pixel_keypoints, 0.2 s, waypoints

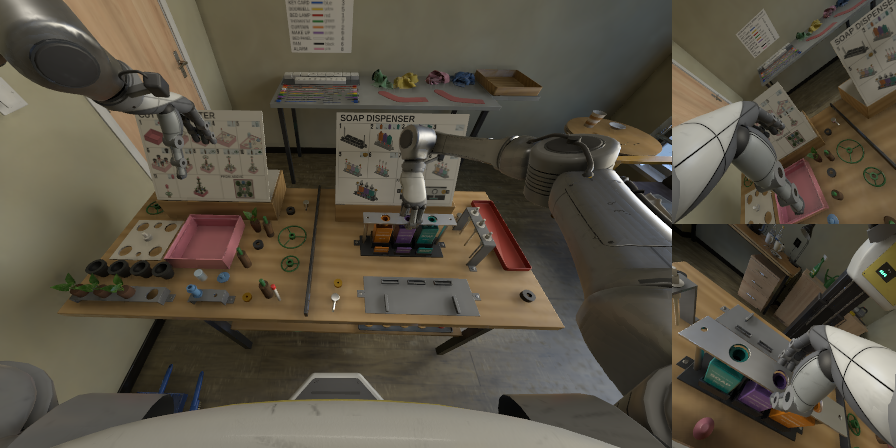R 233 -20 716, -2 65 76, -4 76 -65, 40, tips 14 22 134, 26 78 135, 7 79 135, -11 47 60. L -285 -144 460, 0 64 77, 0 77 -64, 104, tips 9 10 133, 25 -112 135, 6 -113 135, -11 -113 131. Base. Head 0 50. Camera 687, 0 -64 -77

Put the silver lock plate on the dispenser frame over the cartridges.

R580454521569487512571503526t502528493i498487497m499486496r500499500 L327298499348422500372371499 B500501500 E500500
